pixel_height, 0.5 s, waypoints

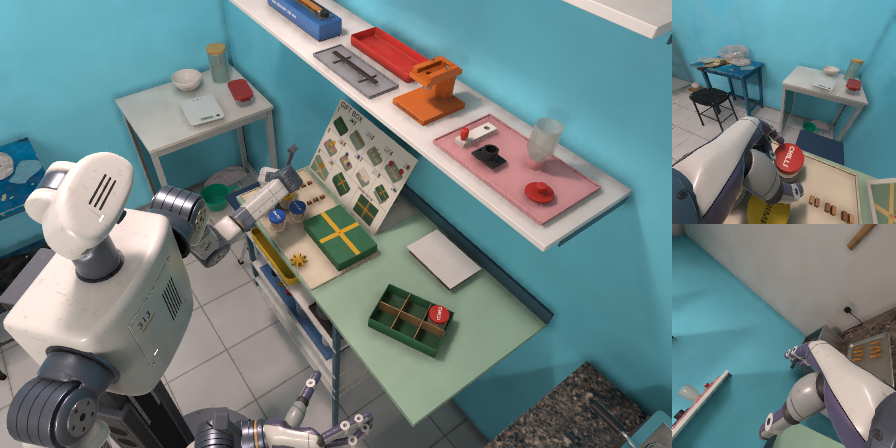R 14 820 346, 68 -3 74, 73 -8 -68, 96, tips 15 -12 123, 21 106 124, 4 106 125, -13 107 122, -28 104 102. L -197 1161 1286, 20 76 62, 95 0 -30, 44, tips 15 -6 124, 15 -87 125, 6 -44 74, -10 -41 66, -22 -39 60. Camera 1248, 1 74 68, 100 -1 0

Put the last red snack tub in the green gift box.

R339397428 L273174088500494501499t500500500i500500500m500500499l500500500
